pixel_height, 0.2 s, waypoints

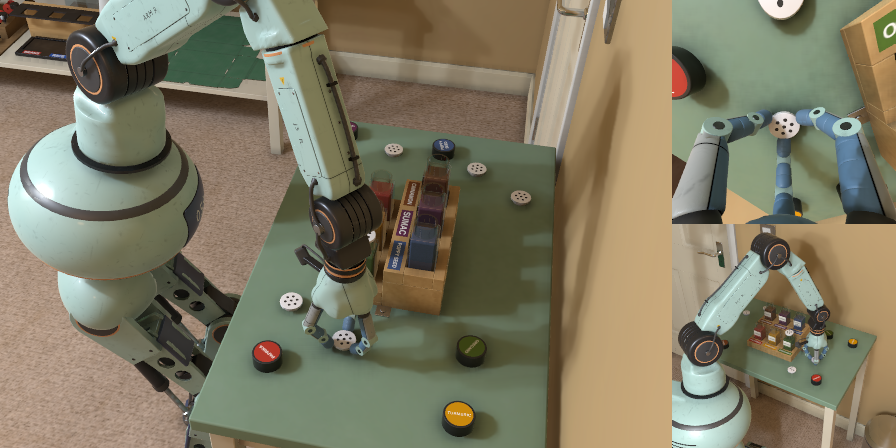R 12 935 776, 0 100 0, 97 0 25, 32, tips 0 -24 146, 21 12 146, -21 12 146. Base. Camera 954, 0 67 74, 100 0 0

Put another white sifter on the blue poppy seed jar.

R347324042500499500485t500506498i493495497m507496497
